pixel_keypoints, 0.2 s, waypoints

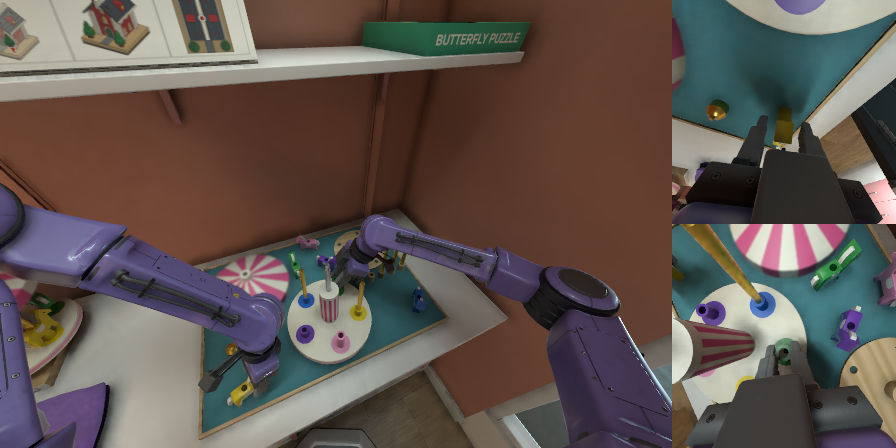R 3 161 641, -47 68 56, -8 -67 74, 21. L -179 340 497, -22 83 52, 62 53 -58, 46. Base. Camera 1427, 0 -74 -67

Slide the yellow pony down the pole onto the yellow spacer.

R522545501500589506499575495 L421683500422736519416716482 B500500500
